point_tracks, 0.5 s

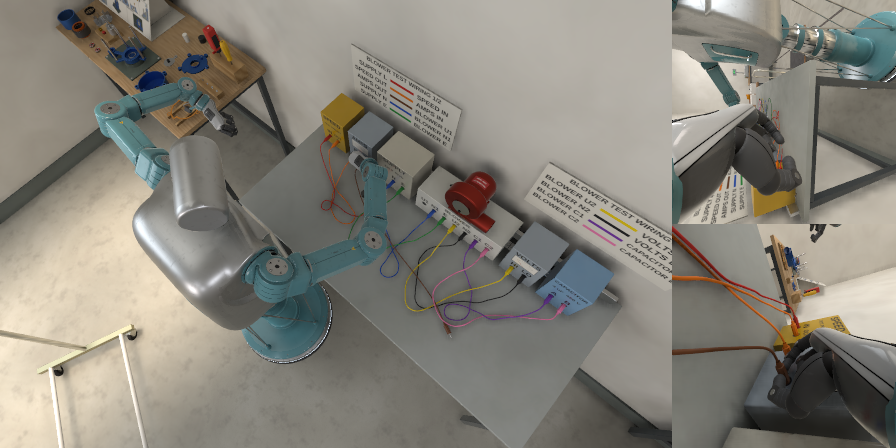R 107 -237 1539, 33 -10 94, -75 -63 20, 4, tips 20 34 106, 20 59 108, 7 46 63. L -387 -379 1559, 67 7 74, -37 -83 42, 13, tips 17 -27 107, 17 -67 108, 6 -44 74. Base. Camera 1358, -11 -41 -91
0: (353.8, 159.9, 1.426)
1: (365.1, 163.3, 1.536)
2: (360.4, 159.7, 1.541)
3: (0.020, 0.034, 0.106)
4: (0.020, 0.059, 0.108)
5: (0.007, 0.046, 0.063)
10: (208.0, 117.6, 1.471)
11: (234.7, 122.8, 1.566)
12: (236.9, 129.0, 1.552)
13: (0.017, -0.027, 0.107)
14: (0.017, -0.067, 0.108)
15: (0.006, -0.044, 0.074)
base: (0.000, 0.000, 0.000)

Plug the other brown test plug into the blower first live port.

0: (352.5, 161.6, 1.394)
1: (365.2, 165.8, 1.503)
2: (358.3, 160.5, 1.510)
3: (0.018, 0.027, 0.106)
4: (0.017, 0.067, 0.107)
5: (0.007, 0.044, 0.070)
10: (208.0, 117.6, 1.471)
11: (234.8, 122.8, 1.566)
12: (237.0, 129.0, 1.552)
14: (0.017, -0.066, 0.108)
